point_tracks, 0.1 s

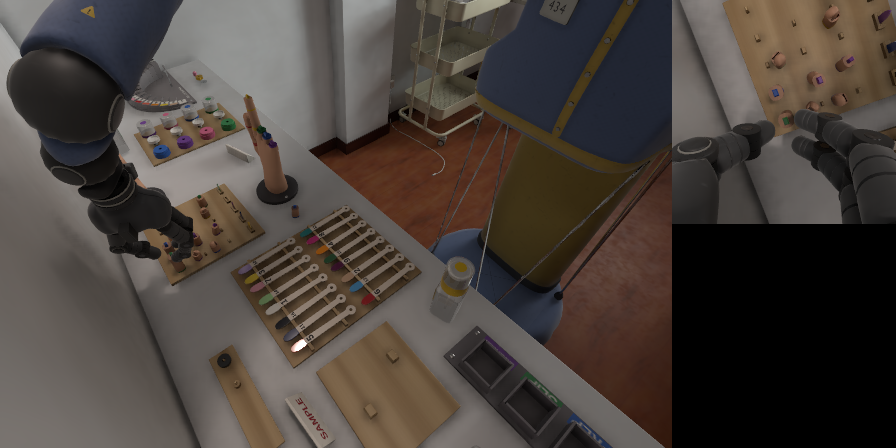R -320 49 646, -5 51 86, 97 -17 16, 18, tips 0 -21 176, 15 20 178, -15 19 178. Base. Camera 1365, -5 -66 -75
0: (135.1, 215.1, 0.543)
1: (153.1, 250.9, 0.643)
2: (174.4, 247.2, 0.649)
3: (0.000, -0.021, 0.176)
4: (0.015, 0.020, 0.178)
5: (-0.015, 0.019, 0.178)
base: (0.000, 0.000, 0.000)

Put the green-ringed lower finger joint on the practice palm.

0: (135.7, 216.1, 0.545)
1: (153.6, 251.7, 0.645)
2: (174.7, 247.9, 0.651)
3: (0.000, -0.020, 0.176)
4: (0.015, 0.019, 0.178)
5: (-0.015, 0.020, 0.178)
